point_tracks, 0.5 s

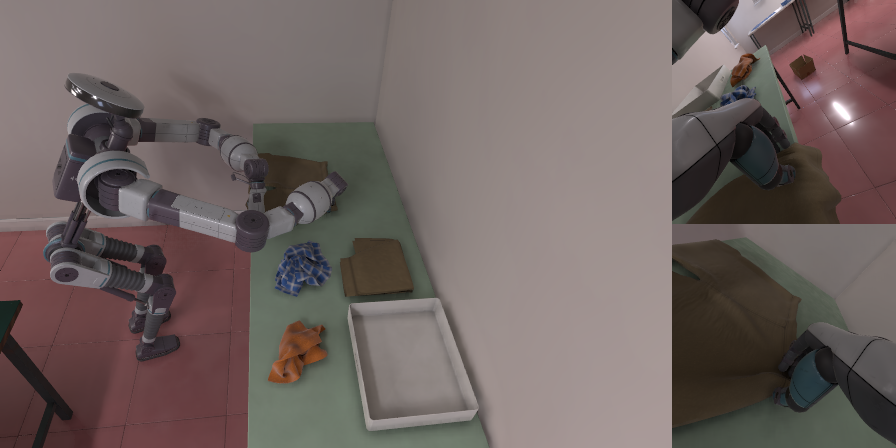R -33 -85 2051, -6 72 69, 5 -69 72, 30, tips 22 33 153, 30 85 155, 6 84 154. L -349 6 1927, -7 73 68, -21 -68 70, 31, tips 21 -30 153, 30 -81 155, 6 -81 155. Base. Camera 1371, 6 -72 -69
0: (329.3, 184.6, 1.968)
1: (327.7, 208.3, 2.032)
2: (328.3, 201.2, 2.069)
3: (0.022, 0.033, 0.153)
4: (0.030, 0.085, 0.155)
5: (0.006, 0.084, 0.154)
10: (253.7, 203.7, 1.845)
11: (254.8, 220.5, 1.945)
12: (255.8, 228.5, 1.909)
13: (0.021, -0.030, 0.153)
14: (0.030, -0.081, 0.155)
15: (0.006, -0.081, 0.155)
base: (0.000, 0.000, 0.000)

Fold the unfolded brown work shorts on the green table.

0: (329.4, 185.3, 1.972)
1: (327.8, 208.0, 2.041)
2: (328.2, 203.2, 2.066)
3: (0.021, 0.039, 0.153)
4: (0.030, 0.074, 0.154)
5: (0.006, 0.074, 0.155)
10: (253.9, 203.6, 1.850)
11: (255.1, 221.8, 1.944)
12: (255.8, 227.0, 1.919)
13: (0.022, -0.040, 0.154)
14: (0.030, -0.074, 0.155)
15: (0.006, -0.074, 0.155)
